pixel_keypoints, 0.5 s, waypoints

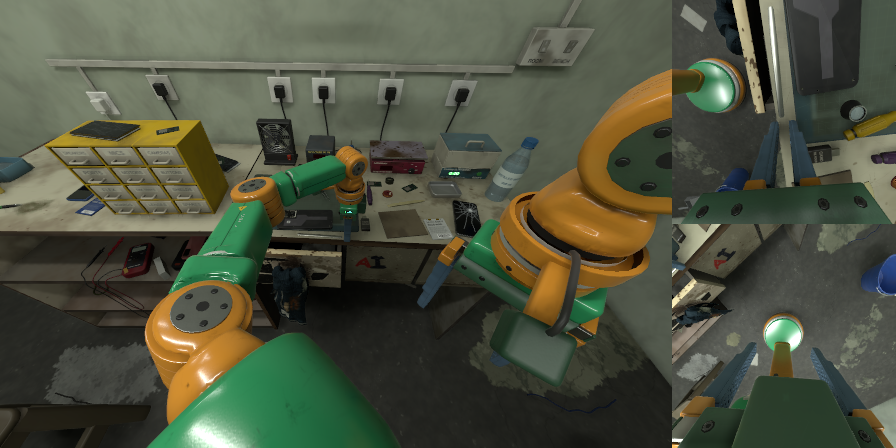R 147 118 264, 0 68 73, 70 52 -48, 80. L 32 29 628, 0 68 73, 8 -73 68, 14. Camera 493, 0 -68 -73

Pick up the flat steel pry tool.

R686569492585606496669700496 L499465503500508498499519507
